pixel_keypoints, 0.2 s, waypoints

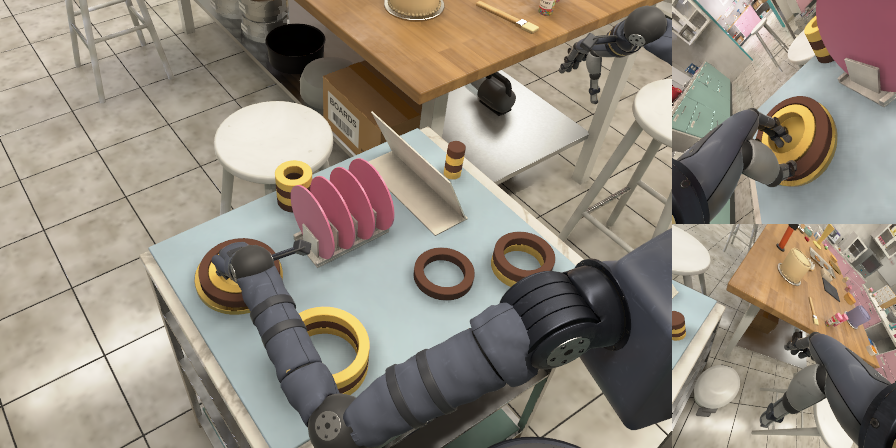R 530 -308 1456, 0 68 74, -31 -70 64, 96, tips 15 -12 123, 21 106 124, 4 106 125, -13 107 122, -28 104 102. L -181 114 1340, -4 62 78, 44 71 -55, 27, tips 14 -26 124, 24 -68 126, 6 -68 125, -10 -41 59, -22 -41 54. Base. Camera 1128, 0 -67 -74

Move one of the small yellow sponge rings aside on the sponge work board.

R756216499t500500500 L404527499413596498403565500t500501500i500499500m500499500r500500505l500500502 B500500500
